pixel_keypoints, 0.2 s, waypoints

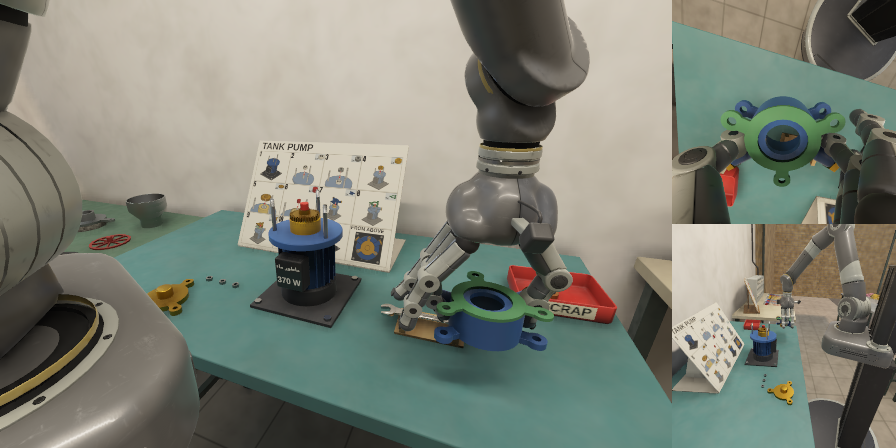R 186 107 412, 2 93 36, -99 -4 17, 75, tips 0 -52 176, 30 94 176, 0 46 178, -30 103 174. Camera 371, -2 -93 -36

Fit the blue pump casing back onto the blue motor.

R638435517657574521594569507t500524496i500500500m500465491r500506496
